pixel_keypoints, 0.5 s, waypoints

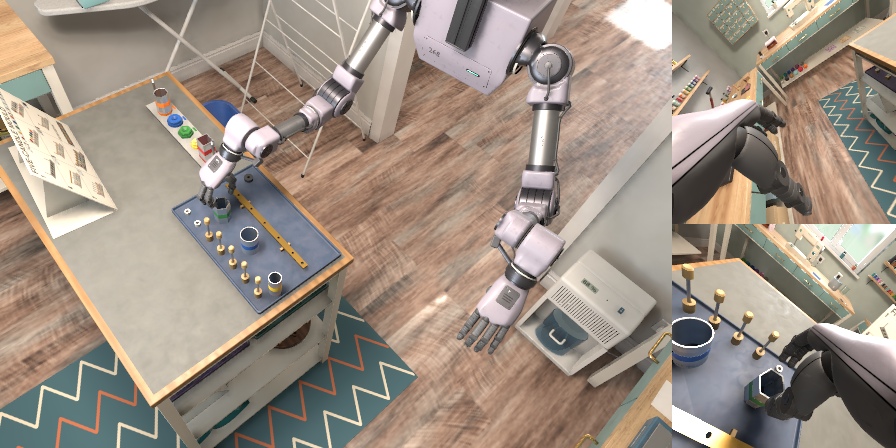R -337 -79 1459, -9 57 82, -74 51 -43, 56, tips 15 11 124, 24 82 125, 5 82 125, -11 40 66, -27 37 59. L 315 213 1109, -9 57 82, 62 -61 49, 96, tips 15 12 123, 26 -105 124, 5 -106 125, -16 -106 122, -40 -102 103. Base. Camera 1292, 9 -57 -82

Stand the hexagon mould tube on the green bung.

R381431521395461518375478521t500500500i500500500m500500500r500500500l500500500 L659605500 B500500500
